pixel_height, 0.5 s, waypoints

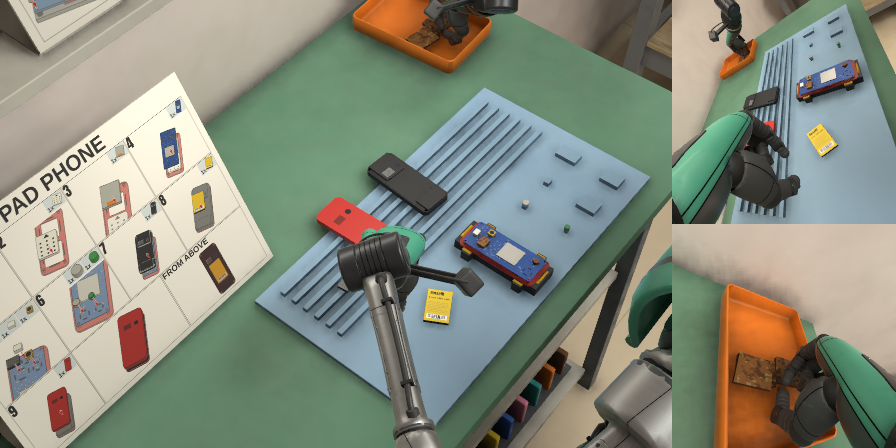R 174 1172 1361, -5 99 11, -39 -12 91, 0, tips 18 34 106, 19 55 108, 6 44 66, -10 41 59, -21 41 54. L 77 1090 773, 0 100 0, -26 1 -96, 13, tips 15 -27 124, 15 -67 125, 6 -44 75, -10 -40 66, -21 -39 60. Base. Camera 1180, -1 78 63, 100 1 0

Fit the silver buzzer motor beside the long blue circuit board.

R443032008500501500505t500498501i499506500m500499504r500500502l500499504 L402292090t500500500i499500500m500500500r500500500l500500500 B500500500
